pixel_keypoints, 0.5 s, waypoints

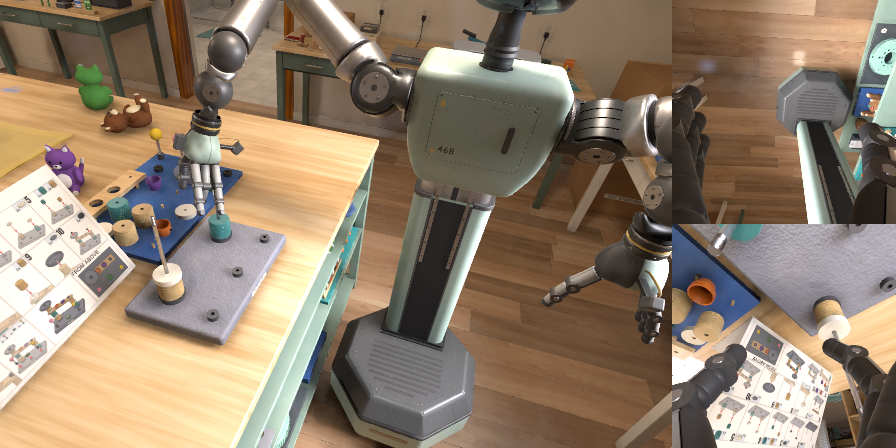R -326 -72 928, -34 85 40, 62 52 -59, 65, tips 0 -42 145, 23 101 131, 0 41 147, -23 101 131. L 438 147 694, -7 77 63, -95 -25 20, 126, tips 0 76 145, 23 -74 147, 0 -74 147, -23 -74 147. Base. Camera 1611, 7 -77 -63

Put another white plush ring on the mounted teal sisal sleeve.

R346336593333401583366414617t500500500i500502498m500500500r500501499 L795554500713612500806649500 B500500500
